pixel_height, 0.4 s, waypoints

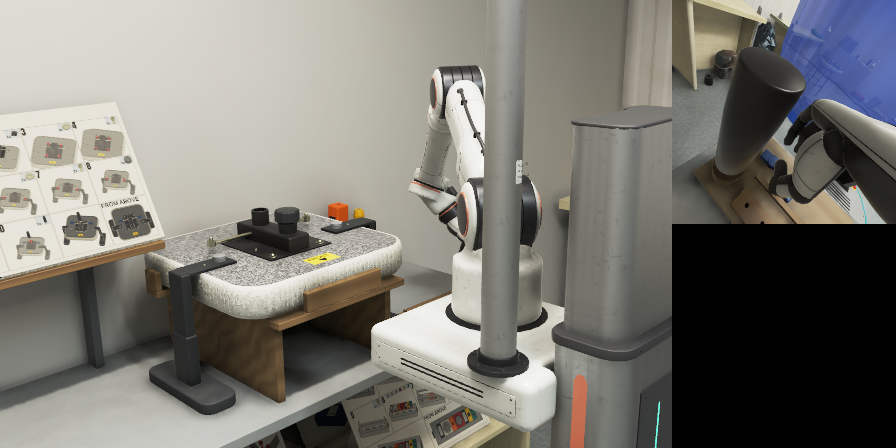R 365 686 1857, 9 99 8, 88 -4 -47, 18, tips 24 39 155, 24 94 157, 9 62 105, -14 57 93, -31 55 84. Base. Camera 748, -1 27 96, 100 3 0

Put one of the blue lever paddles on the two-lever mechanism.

R490281060501500500499t500500500i500500500m500500500r500500500l500501500 B500500500
